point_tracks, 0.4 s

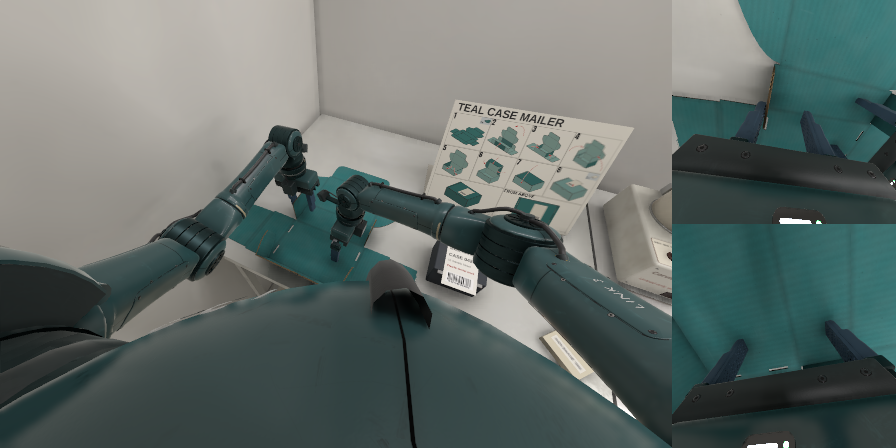R 23 49 709, -7 56 83, 44 -72 53, 109. L -95 -59 727, 9 62 78, 90 30 -33, 50. Base. Head 11 54. Camera 1377, 0 -59 -81
0: (348.2, 215.6, 0.610)
1: (333.1, 258.3, 0.675)
2: (352.4, 223.7, 0.743)
10: (293.2, 170.6, 0.633)
11: (312.7, 205.9, 0.715)
12: (292.3, 199.5, 0.738)
base: (0.000, 0.000, 0.000)
head: (0.184, 0.943)

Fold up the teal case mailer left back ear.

0: (348.5, 218.2, 0.617)
1: (333.3, 260.1, 0.682)
2: (352.4, 225.7, 0.751)
10: (299.0, 176.2, 0.642)
11: (321.3, 210.4, 0.715)
12: (304.3, 207.0, 0.742)
